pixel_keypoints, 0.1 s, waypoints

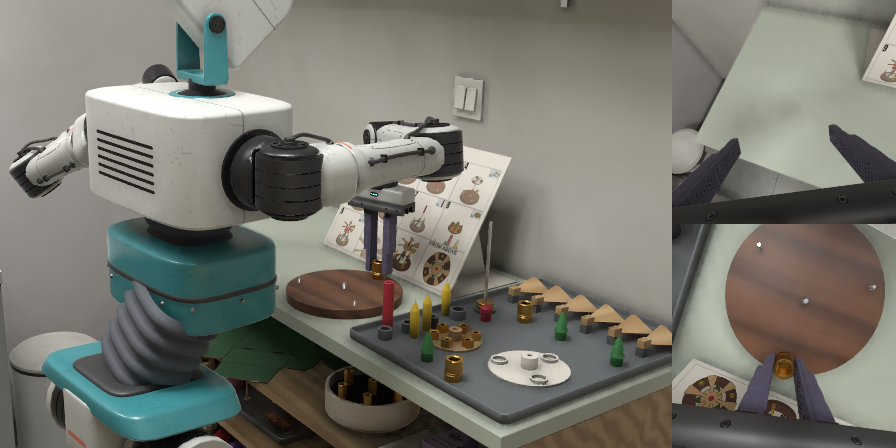R 86 83 1784, -2 96 28, -79 -18 59, 28. L -295 -100 1981, 23 71 66, 88 15 -46, 128. Base. Camera 618, 2 -96 -28

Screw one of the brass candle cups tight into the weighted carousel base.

R544474500545566497539556503 L348368500394438500340426500 B501500500
